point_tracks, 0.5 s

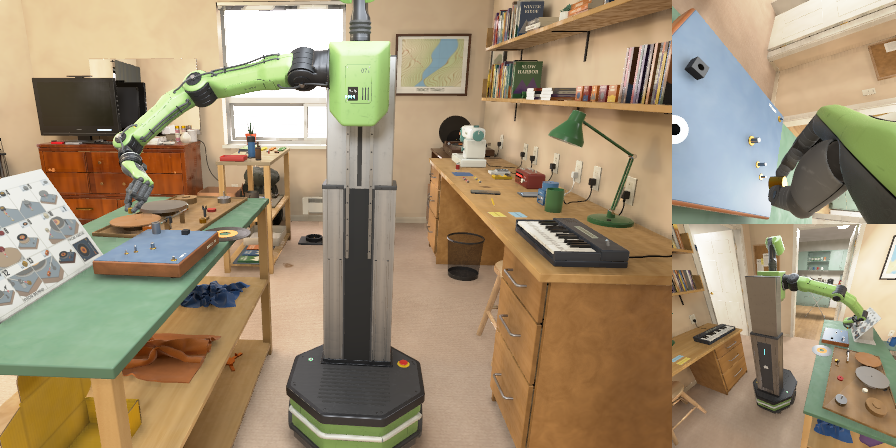R -594 -47 1358, -25 93 -28, 89 11 -44, 3, tips 15 33 124, 16 58 125, 7 44 64, -10 42 57. Base. Camera 475, 0 -96 -27
0: (145.8, 169.9, 1.392)
1: (128.0, 206.4, 1.363)
2: (133.4, 207.2, 1.353)
3: (0.015, 0.033, 0.124)
4: (0.016, 0.058, 0.125)
5: (0.007, 0.044, 0.064)
6: (-0.010, 0.042, 0.057)
base: (0.000, 0.000, 0.000)

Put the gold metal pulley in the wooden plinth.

0: (146.0, 169.7, 1.393)
1: (128.5, 206.3, 1.363)
2: (133.3, 206.9, 1.355)
3: (0.017, 0.039, 0.123)
4: (0.017, 0.053, 0.123)
5: (0.006, 0.044, 0.064)
6: (-0.010, 0.042, 0.058)
base: (0.034, 0.000, -0.013)
